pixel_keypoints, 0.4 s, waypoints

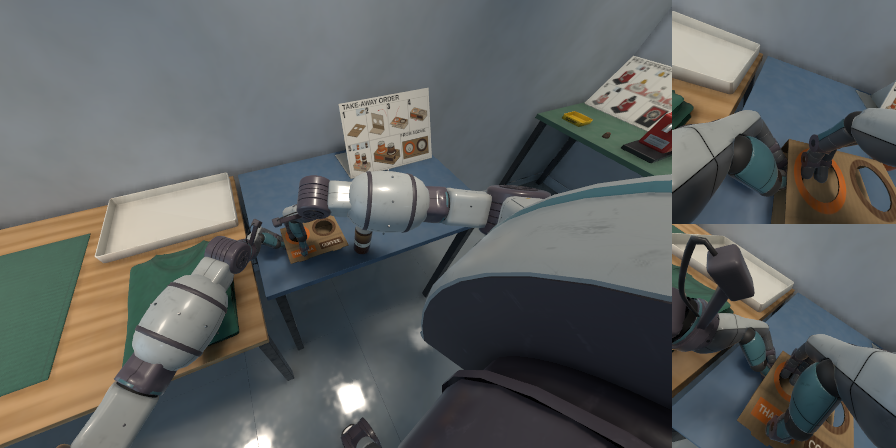R -120 54 804, 1 78 63, -46 -55 69, 67, tips 22 10 154, 29 100 155, 6 96 154. L -172 67 867, 70 24 67, 57 38 -73, 0, tips 22 -42 155, 27 -56 152, 9 -56 79. Base. Head -38 50. Camera 720, 0 -65 -76

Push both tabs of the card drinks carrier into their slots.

R457475515467535504456509514t499502499i501509499m499516500 L420521515453533514450530514t500478493i501505498m500500500 B500500500
